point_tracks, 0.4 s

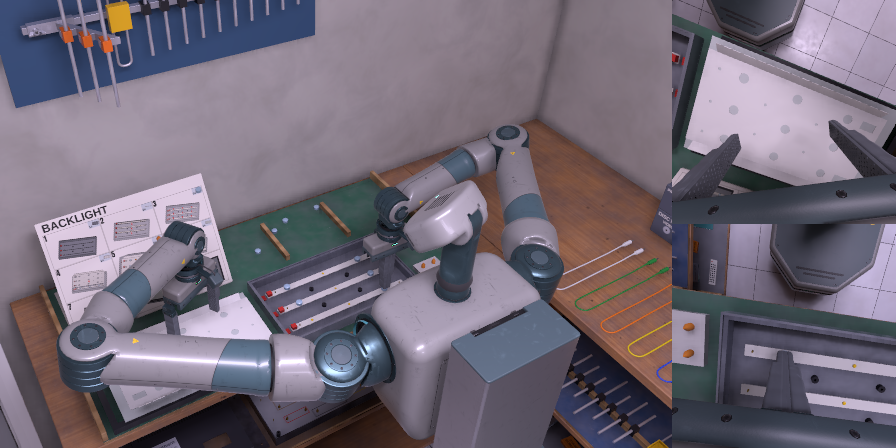R 128 153 1926, -3 77 64, -85 32 -42, 0. L -321 233 1686, -2 77 64, -48 55 -68, 128. Base. Camera 1393, 2 -77 -64
0: (387.2, 247.2, 1.850)
1: (387.0, 280.1, 1.930)
2: (380.8, 282.8, 1.922)
10: (189.9, 287.1, 1.609)
11: (174.9, 345.7, 1.636)
12: (214.4, 304.1, 1.736)
base: (0.000, 0.000, 0.000)

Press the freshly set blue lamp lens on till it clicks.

0: (386.8, 251.0, 1.857)
1: (386.6, 283.5, 1.938)
2: (380.4, 286.2, 1.930)
10: (189.8, 287.1, 1.609)
11: (174.8, 345.7, 1.636)
12: (214.4, 304.1, 1.736)
